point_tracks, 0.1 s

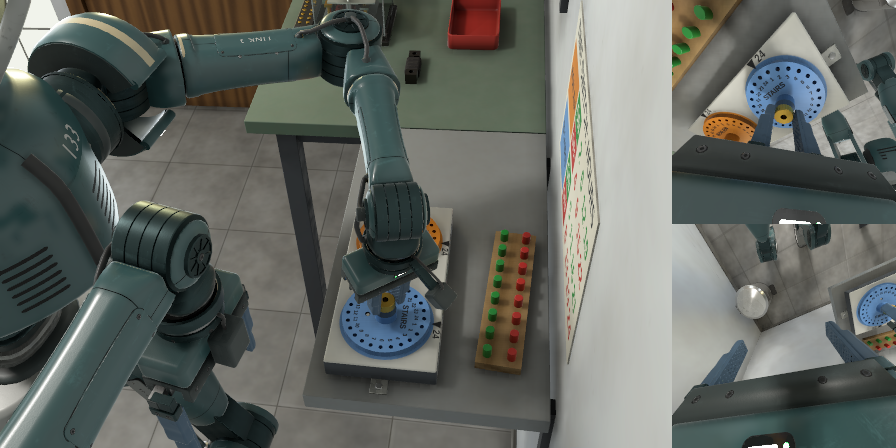R -116 160 749, 9 69 72, 36 -70 62, 110. L 66 99 1015, 0 54 84, -89 38 -24, 26. Base. Camera 885, -9 -69 -72
0: (187.5, 313.1, 0.663)
1: (184.1, 446.0, 0.709)
2: (244.7, 335.1, 0.789)
10: (390.3, 251.8, 0.914)
11: (369.8, 305.2, 1.009)
12: (400.3, 291.3, 1.020)
base: (0.000, 0.000, 0.000)

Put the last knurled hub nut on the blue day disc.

0: (187.3, 313.2, 0.663)
1: (183.8, 446.2, 0.708)
2: (244.5, 335.2, 0.789)
10: (390.5, 254.5, 0.918)
11: (373.8, 305.8, 1.014)
12: (396.7, 295.3, 1.022)
